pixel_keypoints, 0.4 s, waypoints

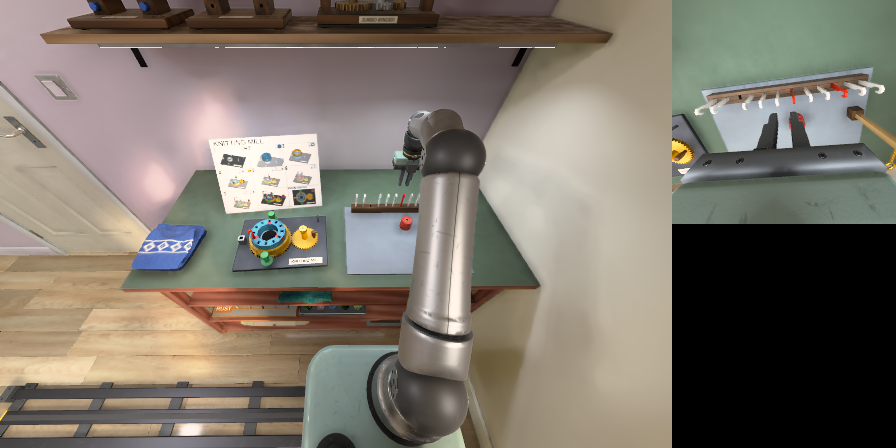R 258 -158 852, 0 64 77, 100 3 -2, 17. Base. Head 0 50. Camera 724, 0 -64 -77

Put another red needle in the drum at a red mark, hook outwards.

R577404533564443529573444530
